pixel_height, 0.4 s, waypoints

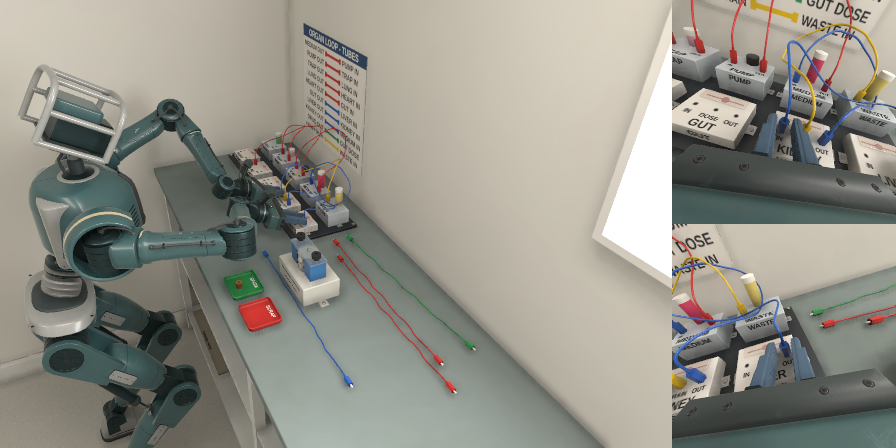R -93 915 1412, 88 36 32, 35 0 -94, 21. L -180 916 1583, 78 35 52, 56 -1 -83, 21. Base. Camera 973, 1 55 83, 100 -2 0

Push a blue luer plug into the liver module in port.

R281197153476481510507 L261182103508519527507 B500500500
